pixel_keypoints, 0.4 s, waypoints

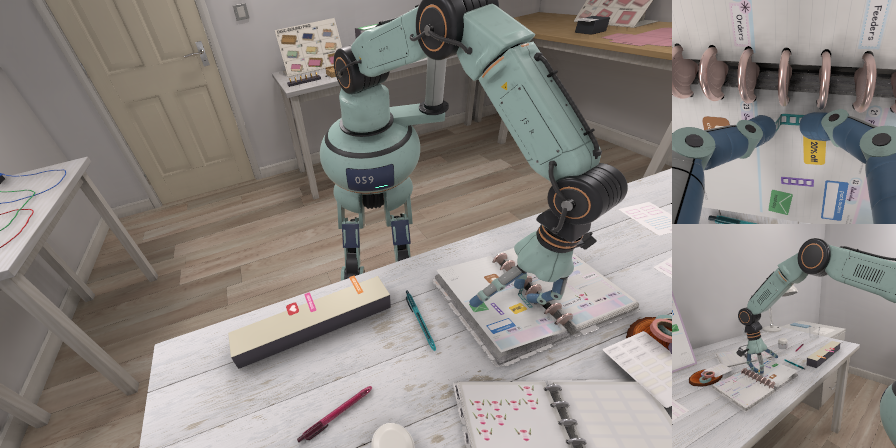R 371 133 657, 2 70 71, -20 70 -69, 83, tips 0 -15 147, 18 11 146, -98 57 127. Base. Camera 1353, -14 -77 -62

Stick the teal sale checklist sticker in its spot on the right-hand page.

R709552497678569501686634520t500501500i500500500m500500500 B500500500
